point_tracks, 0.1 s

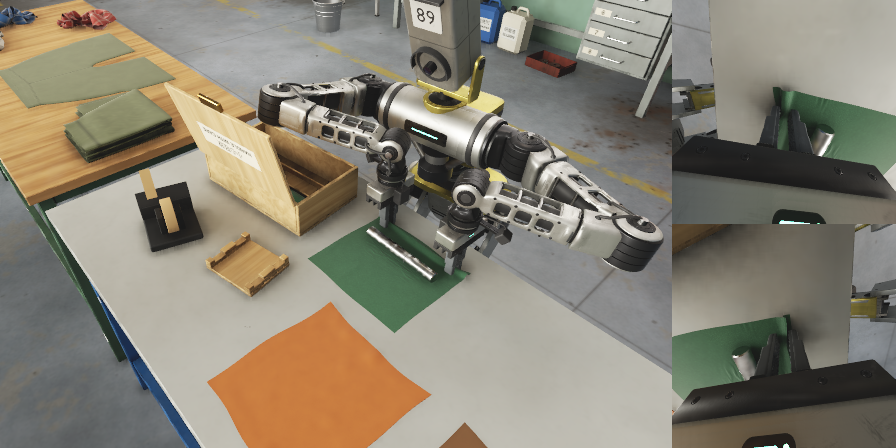R 125 -10 1181, 0 76 65, 75 -43 50, 15. L 255 91 1065, 0 76 65, -75 43 -50, 13. Base. Camera 780, 0 -76 -66
0: (390.4, 178.3, 1.103)
1: (381.7, 222.0, 1.173)
2: (391.8, 215.8, 1.190)
10: (461.7, 223.2, 0.986)
11: (447.3, 268.5, 1.056)
12: (457.1, 261.3, 1.073)
base: (0.000, 0.000, 0.000)

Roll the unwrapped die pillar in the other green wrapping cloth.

0: (389.1, 179.3, 1.103)
1: (381.2, 222.6, 1.174)
2: (390.1, 217.1, 1.189)
10: (460.5, 224.7, 0.986)
11: (447.1, 269.5, 1.057)
12: (456.0, 262.8, 1.072)
